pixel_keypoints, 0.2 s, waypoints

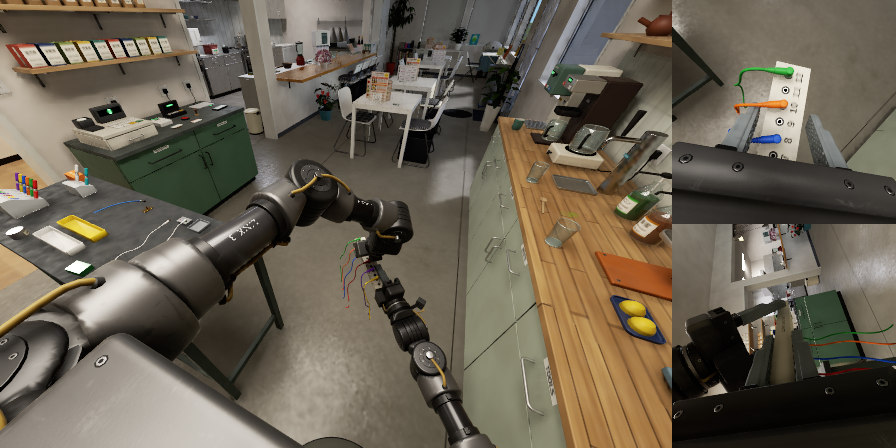R 137 153 764, -28 -64 72, 1 75 66, 19. L 103 94 821, -13 24 96, 97 -16 17, 55. Head 24 41. Camera 727, 0 -75 -66

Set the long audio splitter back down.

R557617499541566507540571490 L538531500538536500518541500
